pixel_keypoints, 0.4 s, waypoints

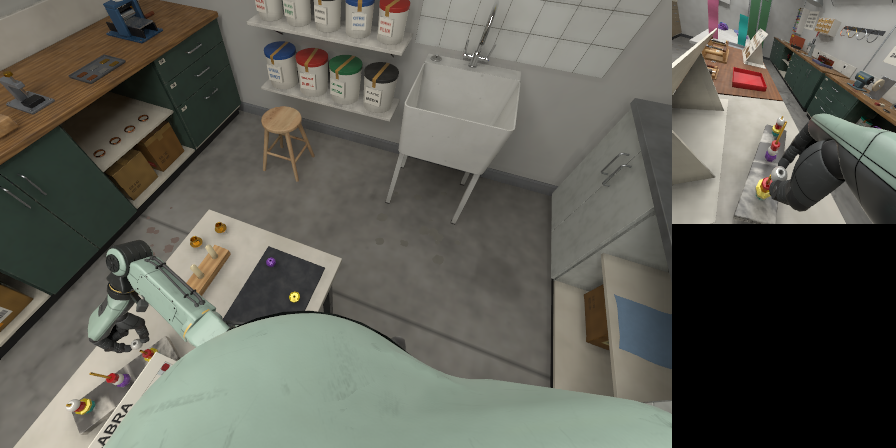R -522 306 768, 13 73 67, -85 43 -30, 11, tips 19 33 149, 21 74 151, 8 53 81, -13 50 72. Base. Camera 953, 0 -56 -83

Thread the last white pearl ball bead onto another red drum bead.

R270650508303682505296687509t500507498i501493498m500500500r500500500 B500500500
